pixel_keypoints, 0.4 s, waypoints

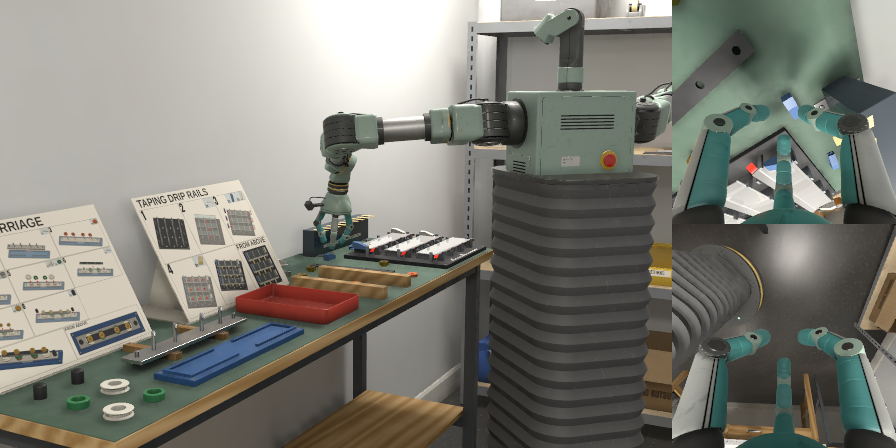R 760 -53 2747, 2 99 10, 86 -7 51, 37, tips 0 -27 146, 23 14 147, -23 13 146. L -11 50 2576, -10 94 31, -86 -24 45, 38, tips 0 27 146, 23 -14 146, -24 -14 146. Base. Camera 505, 0 -99 -16

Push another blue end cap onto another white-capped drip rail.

R743415500735474499750472501t500501500i500500500m500500500 L498482508487536507501543509t500500500i500500500m500500500 B500500500
